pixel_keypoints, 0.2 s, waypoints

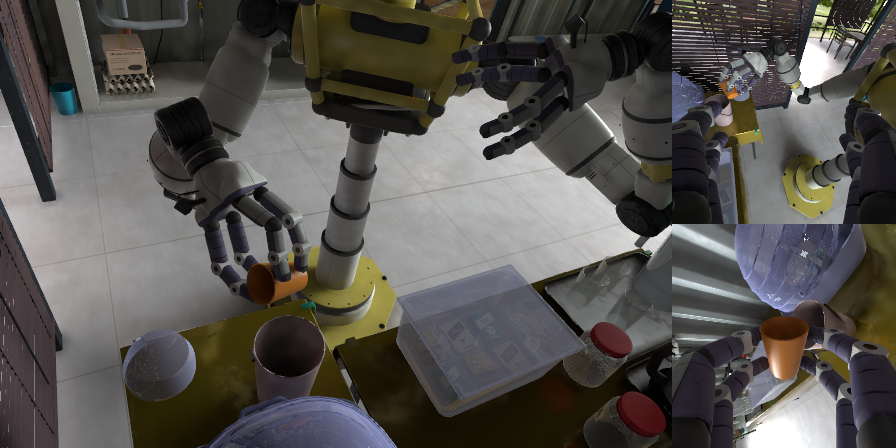R -112 95 852, 53 85 -7, -68 47 57, 65, tips 29 -44 234, 29 46 234, -29 40 234, -29 -39 234. L 285 -247 920, -94 26 24, -6 -78 62, 202, tips 29 117 235, 29 -117 234, -29 -117 234, -29 117 234. Camera 932, 15 -73 -67

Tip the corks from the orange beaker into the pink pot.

R408483521450553524423578499t500507498i500489498m500490498r500511497 L701286500627269500654370500
